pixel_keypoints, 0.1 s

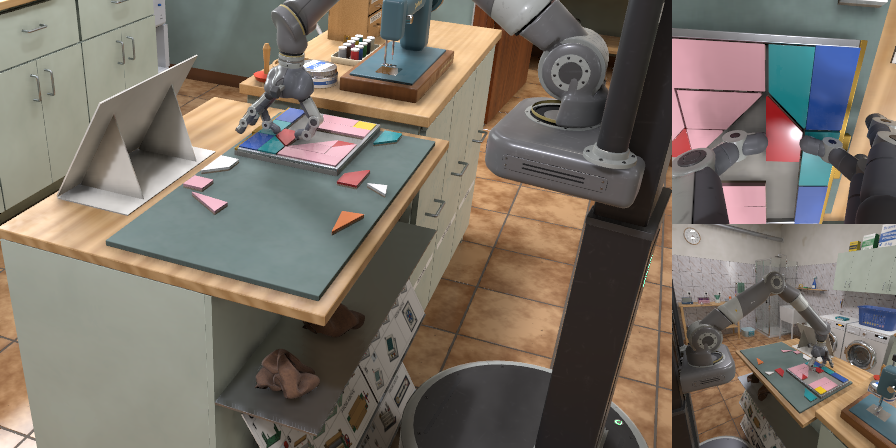R -118 -215 1892, -8 87 49, -93 -25 29, 38, tips 0 -32 158, 30 110 168, 0 29 160, -30 110 168. Base. Camera 756, 5 -88 -48

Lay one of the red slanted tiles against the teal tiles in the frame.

R453295500458369501442363499t500501499i500500500m500497499r500500500 B500500500
